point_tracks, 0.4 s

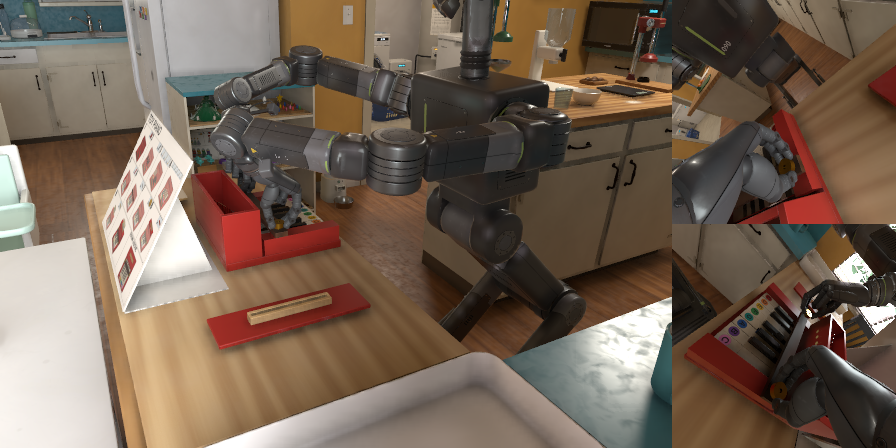R -227 -96 1299, -17 89 43, 43 46 -78, 18, tips 13 29 124, 24 63 125, 6 61 124, -10 41 57, -21 41 52. L -120 -5 1106, -16 86 48, -84 14 -52, 16, tips 17 -32 124, 24 -61 124, 6 -64 124, -10 -40 58, -21 -41 52. Base. Camera 1416, 1 -91 -42
0: (247.7, 137.4, 1.247)
1: (240.4, 180.9, 1.314)
2: (245.0, 187.2, 1.284)
3: (0.013, 0.029, 0.124)
4: (0.024, 0.063, 0.125)
5: (0.006, 0.061, 0.124)
6: (-0.010, 0.041, 0.057)
7: (-0.021, 0.041, 0.052)
10: (284.0, 168.4, 1.049)
11: (269.9, 221.9, 1.097)
12: (285.4, 219.5, 1.116)
13: (0.017, -0.032, 0.124)
14: (0.024, -0.061, 0.124)
15: (0.006, -0.064, 0.124)
16: (-0.010, -0.040, 0.058)
17: (-0.021, -0.041, 0.052)
base: (0.000, 0.000, 0.000)

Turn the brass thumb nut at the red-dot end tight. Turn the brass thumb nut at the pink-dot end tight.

0: (248.9, 137.1, 1.247)
1: (242.7, 181.9, 1.308)
2: (245.5, 185.7, 1.290)
3: (0.015, 0.033, 0.123)
4: (0.024, 0.061, 0.125)
5: (0.006, 0.060, 0.124)
6: (-0.011, 0.042, 0.057)
7: (-0.021, 0.041, 0.051)
10: (284.4, 167.7, 1.050)
11: (272.9, 220.9, 1.101)
12: (282.8, 219.4, 1.113)
13: (0.016, -0.036, 0.123)
14: (0.023, -0.060, 0.124)
15: (0.006, -0.062, 0.124)
16: (-0.009, -0.041, 0.057)
17: (-0.021, -0.042, 0.051)
